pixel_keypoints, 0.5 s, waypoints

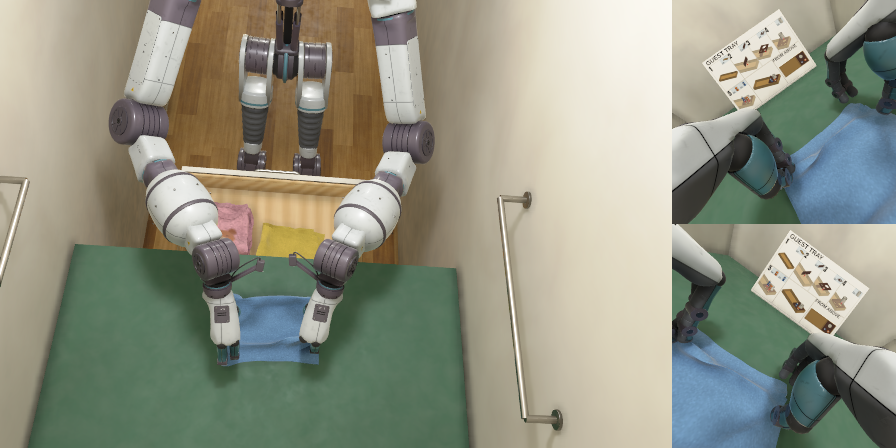R -260 284 1549, -9 47 88, 7 88 -47, 48, tips 21 24 153, 31 93 155, 6 91 155. L -69 284 1574, -15 48 87, 14 -86 49, 0, tips 20 -44 152, 32 -53 152, 6 -57 152. Base. Camera 2385, 11 -45 -88

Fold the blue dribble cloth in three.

R394651507397653508396697506t501500500i500500500m500501500 L476648507471666507470677507t504480493i497509496m501504498 B500500500
